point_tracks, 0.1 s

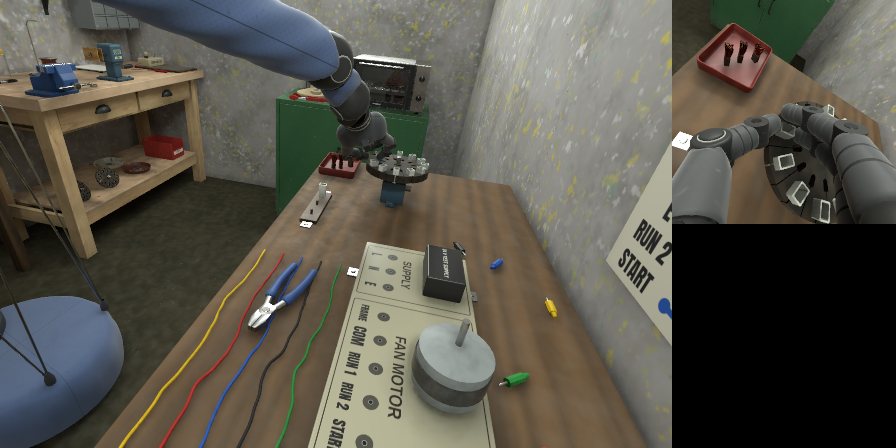R 87 -183 918, 23 18 95, 93 -31 -17, 6, tips 0 -15 176, 15 6 176, -15 22 178. Base. Camera 407, 8 -87 -49
0: (361.3, 131.3, 0.804)
1: (364.1, 153.2, 0.921)
2: (373.9, 149.6, 0.916)
3: (0.000, -0.015, 0.176)
4: (0.015, 0.006, 0.176)
5: (-0.015, 0.022, 0.178)
base: (0.000, 0.000, 0.000)

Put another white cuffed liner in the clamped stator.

0: (361.0, 131.6, 0.803)
1: (362.1, 154.1, 0.921)
2: (375.5, 149.2, 0.915)
3: (0.000, -0.021, 0.176)
4: (0.015, 0.015, 0.177)
5: (-0.015, 0.027, 0.178)
